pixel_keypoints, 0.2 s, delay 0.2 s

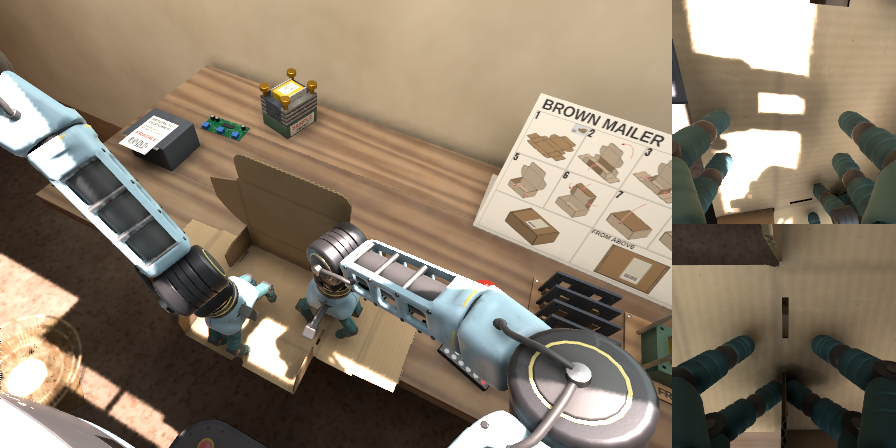R -11 174 685, -7 61 79, -90 -38 21, 40, tips 18 -29 130, 19 28 131, -19 6 125, -19 -7 125. L -153 167 655, 12 44 89, 40 -84 36, 78, tips 19 48 131, 19 -47 131, -19 -50 131, -19 47 132. Base. Camera 1512, 5 -59 -81

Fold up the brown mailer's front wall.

R498596515510651513478629514t500500501i500501501m500486492r500514492 L371676501421638495397723513t500501501i500499500m500501499r500501500 B500500500
